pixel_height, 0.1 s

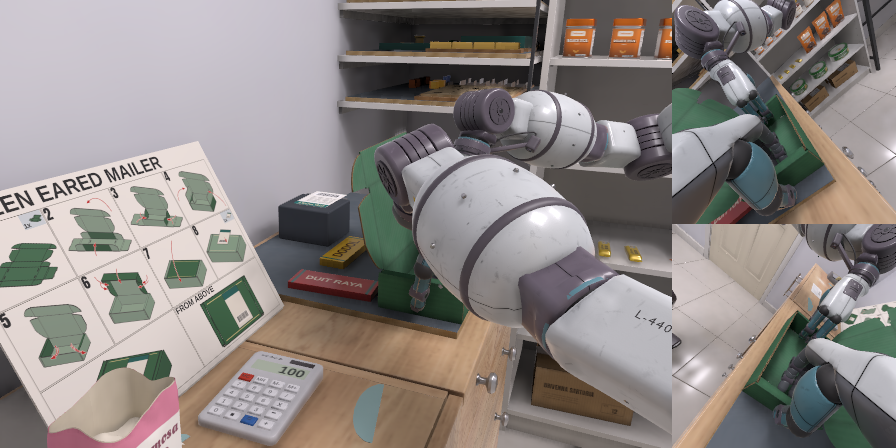R 225 365 974, -5 97 24, -44 20 -87, 21, tips 21 38 152, 30 78 153, 6 80 152. L 139 371 792, -13 99 5, -42 -1 -91, 32, tips 21 -31 153, 30 -84 155, 6 -84 155. Base. Camera 422, 0 31 95, 100 -1 0

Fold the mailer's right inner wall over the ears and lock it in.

R455253041514502493487t503525491i500486497m500494499 L422291049500500500499t500500500i500500500m500500500 B500500500
